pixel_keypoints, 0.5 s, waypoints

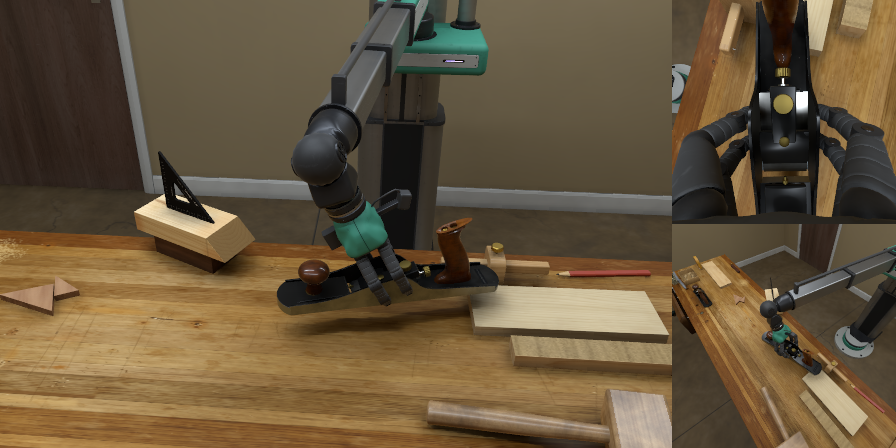R 84 86 1009, 44 71 55, 18 53 -83, 62, tips 18 -39 146, 18 39 147, -18 39 147, -18 -39 147. Camera 685, 0 -85 -53

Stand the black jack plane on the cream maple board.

R646494507667563491676600502t500525494i500462488m500461488r500539488
